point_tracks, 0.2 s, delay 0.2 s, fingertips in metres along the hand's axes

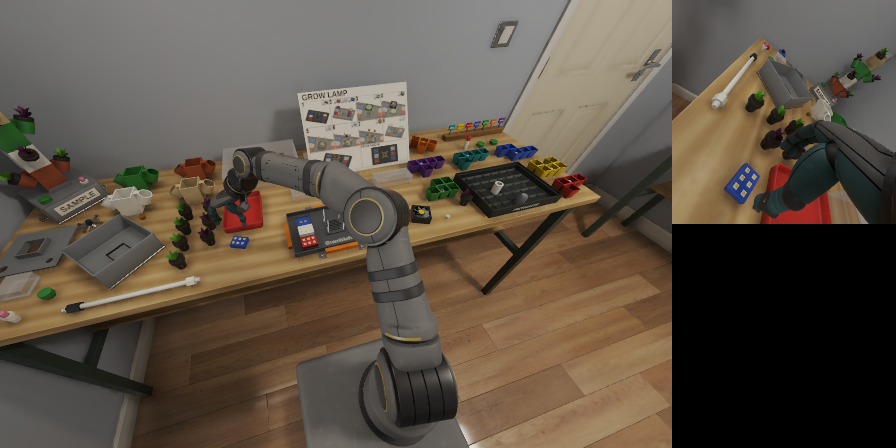R -290 -7 683, 0 67 74, -99 -8 8, 61, tips 13 2 104, 18 76 105, 3 76 105. Base. Camera 603, 0 -67 -74
0: (213.4, 186.4, 0.593)
1: (243.6, 221.6, 0.679)
2: (215.3, 219.3, 0.686)
3 thumb: (0.013, 0.002, 0.104)
4 index: (0.018, 0.076, 0.105)
5 middle: (0.003, 0.076, 0.105)
base: (0.000, 0.000, 0.000)

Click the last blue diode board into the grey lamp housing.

0: (220.3, 202.0, 0.633)
1: (248.0, 233.4, 0.719)
2: (221.2, 231.1, 0.725)
4 index: (0.018, 0.075, 0.105)
